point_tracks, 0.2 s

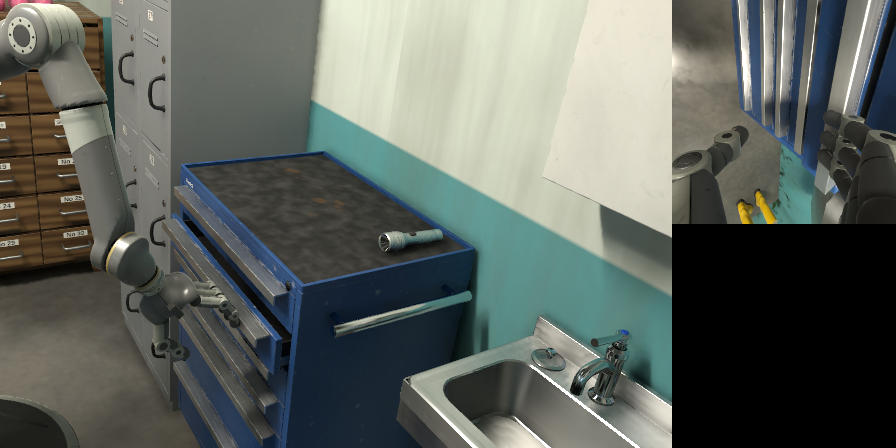R -278 228 1343, 42 64 65, 74 -65 16, 97, tips 0 -60 176, 30 60 178, 0 60 178, -30 60 178. Camera 1603, 11 -90 -42
0: (169.8, 299.3, 1.265)
1: (181.5, 350.0, 1.334)
2: (224.5, 312.4, 1.352)
3: (0.000, -0.060, 0.176)
4: (0.030, 0.060, 0.178)
5: (0.000, 0.060, 0.178)
6: (-0.030, 0.060, 0.178)

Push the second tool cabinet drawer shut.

0: (176.4, 298.0, 1.273)
1: (188.1, 348.6, 1.342)
2: (231.5, 309.6, 1.360)
4: (0.030, 0.064, 0.178)
5: (0.000, 0.062, 0.177)
6: (-0.030, 0.062, 0.178)
